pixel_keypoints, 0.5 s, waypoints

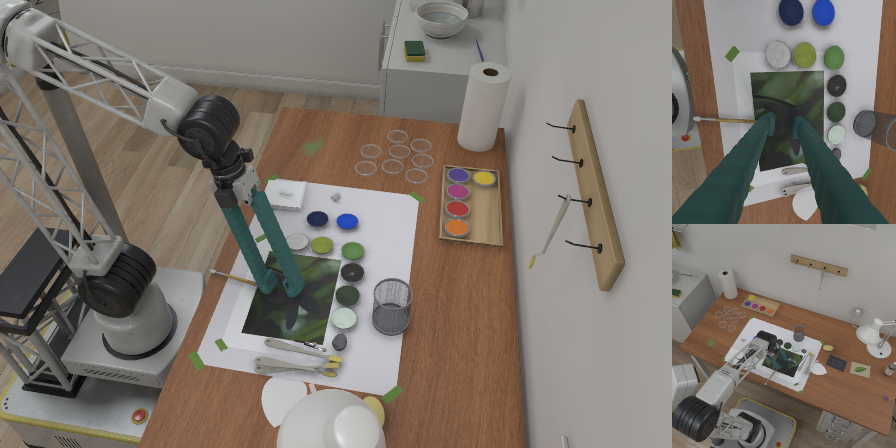R -125 132 1236, 25 74 62, 91 5 -42, 40. Camera 1013, 0 -70 -71

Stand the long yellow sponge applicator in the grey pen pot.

R409521507415576507438580508
